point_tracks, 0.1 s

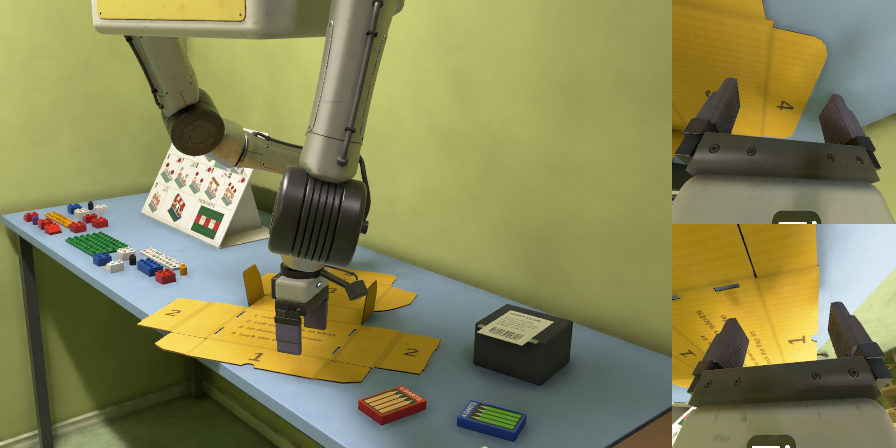R -55 175 1226, -1 96 27, -36 25 -90, 94. L -20 56 1649, 0 96 26, 36 -25 90, 94. Base. Camera 556, 1 -96 -27
0: (300.5, 261.2, 1.193)
1: (314.4, 319.2, 1.277)
2: (285.9, 345.9, 1.175)
10: (325.8, 194.8, 1.617)
11: (335.3, 241.8, 1.700)
12: (315.7, 256.3, 1.598)
base: (0.000, 0.000, 0.000)

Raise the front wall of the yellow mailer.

0: (300.8, 262.6, 1.193)
1: (314.5, 320.6, 1.277)
2: (286.3, 347.3, 1.174)
10: (326.1, 196.2, 1.618)
11: (335.8, 243.0, 1.701)
12: (316.0, 257.7, 1.599)
